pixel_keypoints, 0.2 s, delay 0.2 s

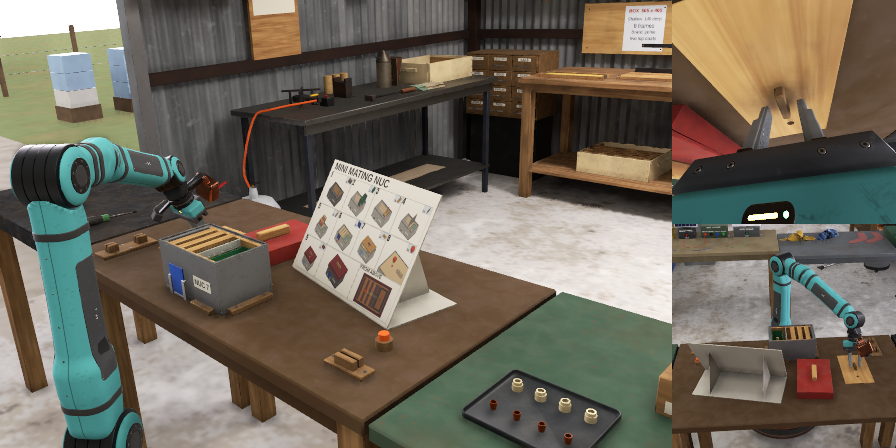R -387 30 1907, 34 75 57, -70 -21 69, 36. Base. Camera 673, -6 -94 -34

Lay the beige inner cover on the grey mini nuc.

R349470503374520503363514503 B500500500
